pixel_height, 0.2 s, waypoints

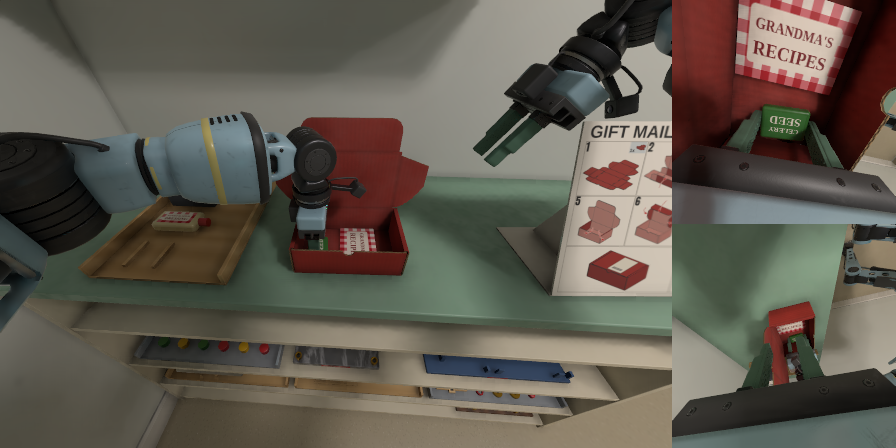R 251 156 365, -50 86 1, -4 -1 -100, 34. L -41 363 351, 1 100 -1, -3 -1 -100, 61. Base. Camera 380, 0 65 76, 100 0 0

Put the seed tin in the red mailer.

R488151224 L316245017500500500515 B500500500
